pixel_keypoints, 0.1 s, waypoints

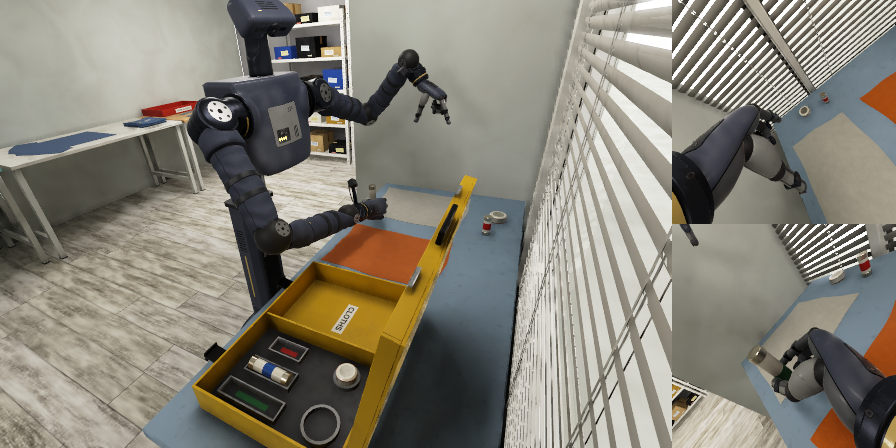R 142 -89 1257, 0 -22 97, 100 -4 -1, 12, tips 14 26 124, 15 62 125, 7 44 68, -10 40 60, -21 40 54. L 347 -373 1204, 6 87 48, -84 -21 50, 72, tips 15 12 123, 15 -106 124, 6 -44 75, -10 -40 66, -21 -39 60. Base. Camera 622, -7 -87 -48

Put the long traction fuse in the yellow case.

R543468421538464430545466430t502516496i502486495m500500496r500501497l500501497 L597291500583343498605345502t500500500i500500500m500501500r500500500l500500501
